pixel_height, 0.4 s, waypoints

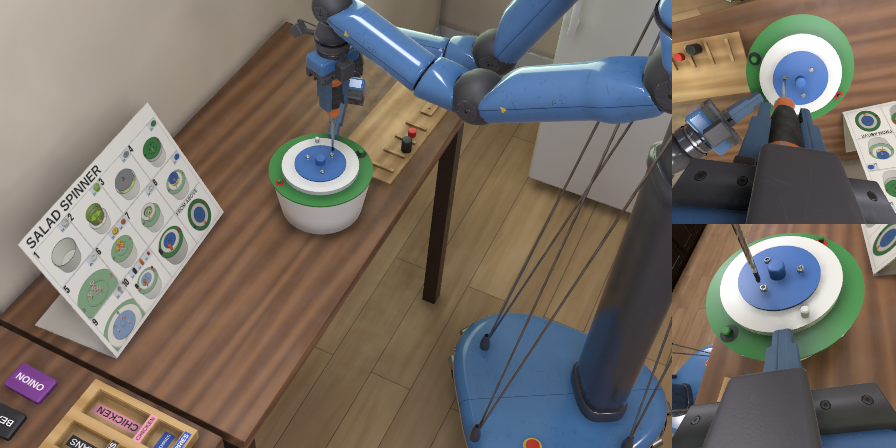R -2 1326 1478, -21 57 -80, -97 0 25, 0. L -2 1168 1397, 1 100 1, -77 1 -64, 30. Base. Camera 1458, 0 74 67, 100 0 0

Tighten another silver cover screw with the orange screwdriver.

R332132127501500500501 L331101284500500500471 B500500500
